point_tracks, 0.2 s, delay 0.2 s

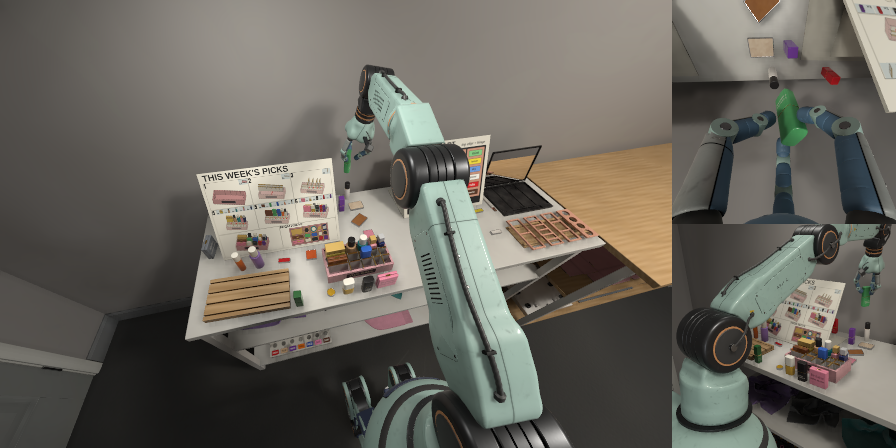R 55 -247 795, -19 47 86, -94 -34 -3, 32, tips 0 -19 147, 23 12 148, -24 13 148. Base. Camera 693, 0 -64 -77
0: (360.3, 125.0, 0.692)
1: (357.3, 156.1, 0.796)
2: (343.5, 150.9, 0.795)
3: (0.000, -0.019, 0.147)
4: (0.023, 0.012, 0.148)
5: (-0.024, 0.013, 0.148)
base: (0.000, 0.000, 0.000)

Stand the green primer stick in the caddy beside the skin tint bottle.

0: (364.0, 127.5, 0.620)
1: (359.2, 160.8, 0.724)
2: (348.7, 156.0, 0.727)
4: (0.019, 0.011, 0.147)
5: (-0.020, 0.012, 0.147)
